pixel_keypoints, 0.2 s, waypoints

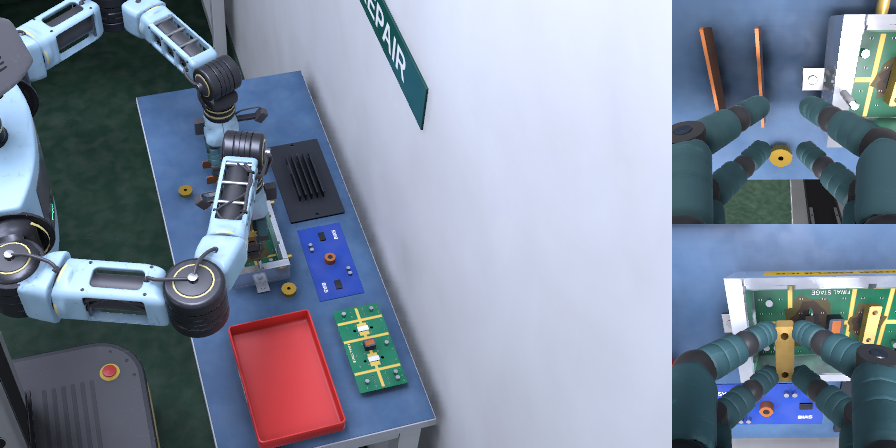R -160 19 1877, -3 64 77, -27 -75 61, 7, tips 18 -11 130, 19 12 130, -19 12 130, -19 -11 131. L -223 -121 2012, -4 65 76, 26 74 -62, 19, tips 19 18 131, 19 -17 131, -19 -17 131, -19 17 131. Base. Camera 2349, 3 -64 -77

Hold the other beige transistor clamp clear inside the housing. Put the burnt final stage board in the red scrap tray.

R408490474411560476409547474t500512495i500483492m500483491r500519490 L395367477400445477395421479t500500500i500499500m500499500r500500500 B500500500
